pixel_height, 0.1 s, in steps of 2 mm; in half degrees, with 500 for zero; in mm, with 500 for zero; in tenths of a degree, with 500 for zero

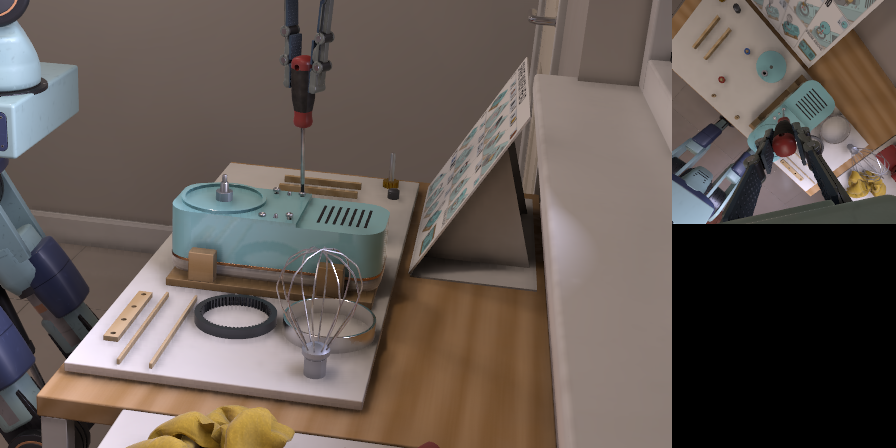R -22 342 1483, 0 100 1, 80 0 -60, 31. Base. Camera 1366, 2 35 93, 100 -6 0

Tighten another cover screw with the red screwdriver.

R303076510499528500491 B500500500
